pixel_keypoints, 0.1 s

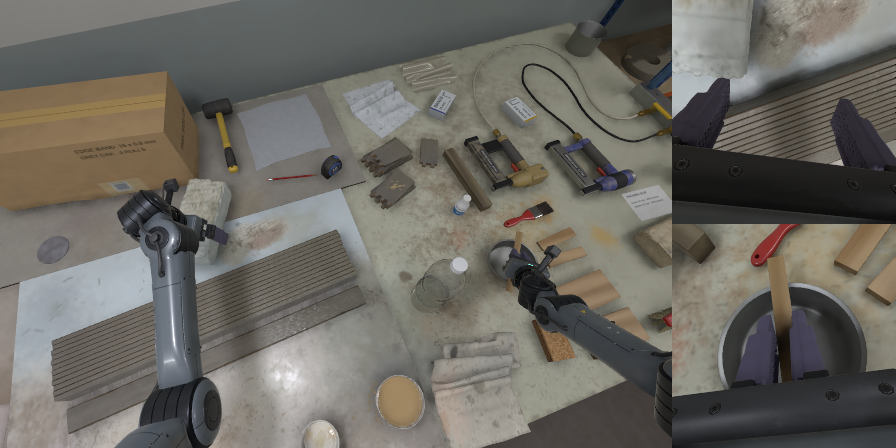R 527 92 955, 29 -34 90, 92 35 -17, 17. L -326 33 811, 13 25 96, 99 2 -14, 94. Base. Head 0 64. Camera 950, 0 -44 -90

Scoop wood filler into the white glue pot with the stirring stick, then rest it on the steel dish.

R691574485670538489693550484 L338500500 E500500
